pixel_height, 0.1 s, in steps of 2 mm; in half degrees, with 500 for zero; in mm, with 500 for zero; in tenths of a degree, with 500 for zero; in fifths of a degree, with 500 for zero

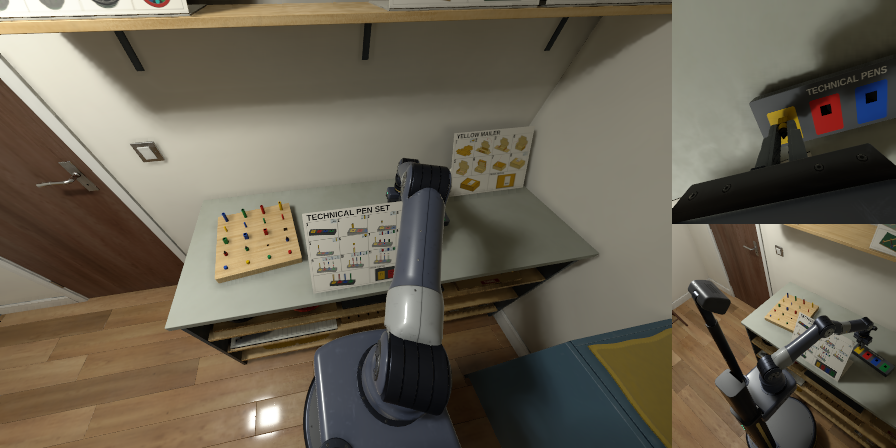R 267 713 689, 1 100 0, 100 -1 5, 12. Base. Head -9 49. Camera 1598, 0 76 65, 100 0 0

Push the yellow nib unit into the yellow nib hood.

R395210443500500500488 B500500500
